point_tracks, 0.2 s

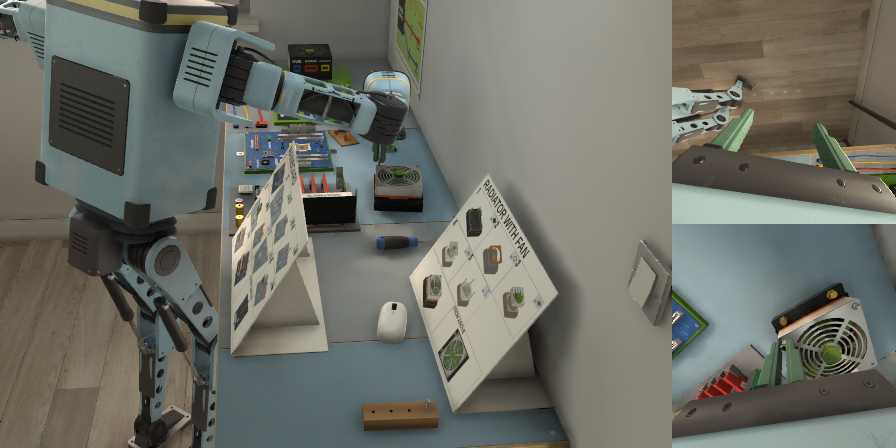R 117 -180 2061, -2 85 53, 95 19 -26, 8. L -633 -441 2128, -3 84 54, 20 -52 83, 82. Base. Camera 1021, 2 -85 -53
0: (381.0, 114.8, 1.998)
1: (373.5, 155.2, 2.065)
2: (383.5, 157.0, 2.058)
10: (100.7, 21.0, 2.063)
11: (114.6, 57.4, 2.170)
12: (98.0, 70.3, 2.085)
base: (0.000, 0.000, 0.000)

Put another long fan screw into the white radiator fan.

0: (380.9, 117.0, 2.001)
1: (374.7, 157.4, 2.067)
2: (382.0, 158.7, 2.062)
